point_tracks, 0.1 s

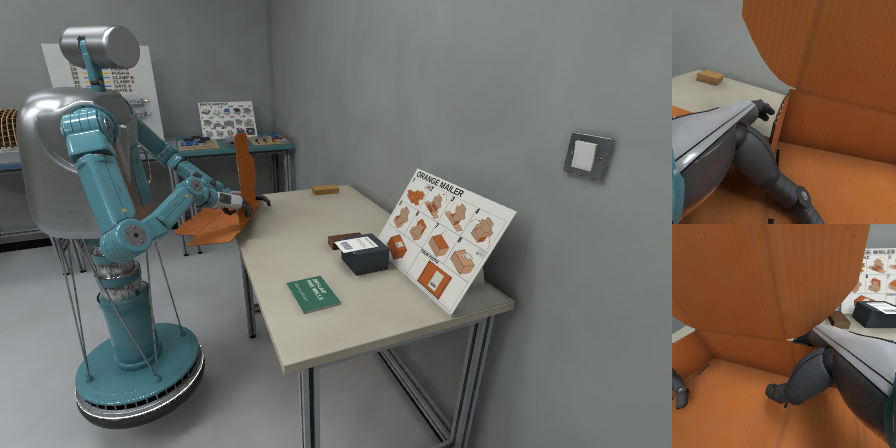R -359 -42 1357, -3 42 91, 100 -5 5, 44, tips 15 22 124, 21 81 125, 4 81 126. L -353 -56 1552, 44 69 -57, -90 30 -33, 96, tips 18 38 105, 22 -130 107, 4 -130 108. Base. Camera 1366, 1 -92 -40
0: (228.4, 195.0, 1.249)
1: (227.0, 211.7, 1.356)
2: (244.9, 210.9, 1.359)
3: (0.015, 0.022, 0.124)
4: (0.021, 0.081, 0.125)
5: (0.004, 0.081, 0.126)
10: (241.0, 190.8, 1.621)
11: (236.0, 213.6, 1.533)
12: (263.1, 205.4, 1.571)
13: (0.018, 0.038, 0.105)
14: (0.022, -0.130, 0.107)
15: (0.004, -0.130, 0.108)
base: (0.000, 0.000, 0.000)

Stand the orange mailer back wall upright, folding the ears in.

0: (229.9, 194.9, 1.253)
1: (229.4, 211.5, 1.360)
2: (246.0, 210.7, 1.363)
3: (0.015, 0.026, 0.124)
4: (0.022, 0.081, 0.125)
5: (0.004, 0.078, 0.126)
10: (241.3, 193.0, 1.619)
11: (237.7, 216.4, 1.534)
12: (264.2, 206.7, 1.571)
13: (-0.001, 0.028, 0.110)
